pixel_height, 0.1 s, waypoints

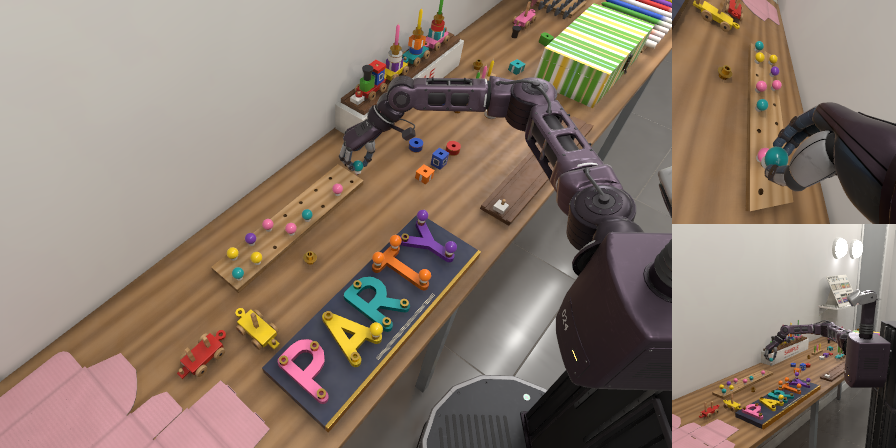R 47 864 852, -1 100 1, -96 0 -26, 19, tips 13 23 104, 20 54 105, 5 55 105, -8 34 52, -17 33 47. Base. Camera 994, 0 79 61, 100 1 0

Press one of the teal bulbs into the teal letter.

R368186133499471500486t501514496i499494498m500493497r500500497l500500498 B499500500
